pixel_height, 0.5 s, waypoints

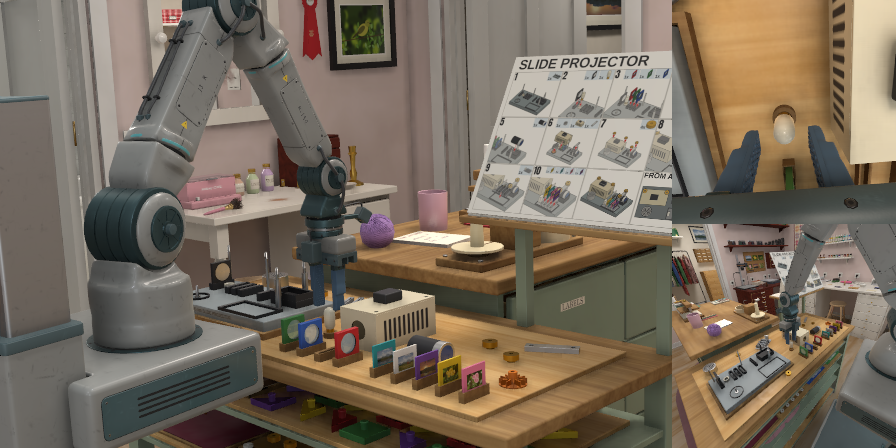R -35 430 1716, 0 100 0, 68 0 -74, 41. Base. Camera 505, -1 17 99, 100 5 0

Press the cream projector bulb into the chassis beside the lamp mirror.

R329316046500500500500 B500500500
